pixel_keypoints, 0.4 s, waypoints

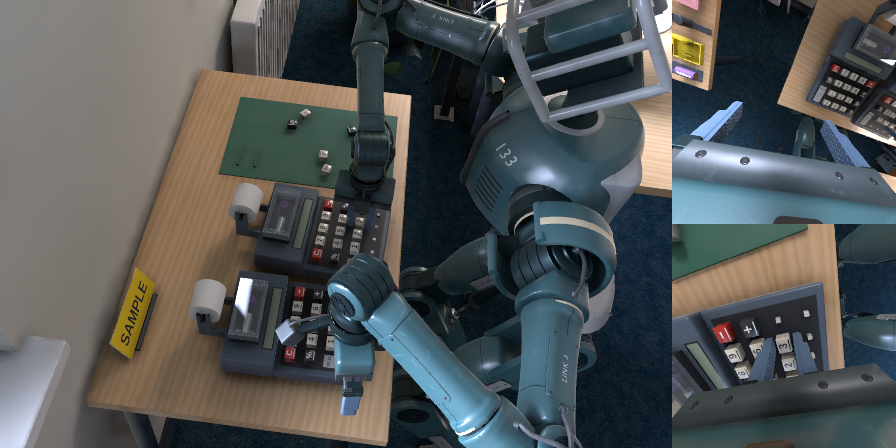R 49 -7 1433, -7 61 79, 98 18 -5, 25. L 15 199 982, -6 61 79, -4 -80 60, 110. Base. Camera 1963, 7 -61 -79

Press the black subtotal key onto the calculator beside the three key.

R524400488508453492528468485 B500500500
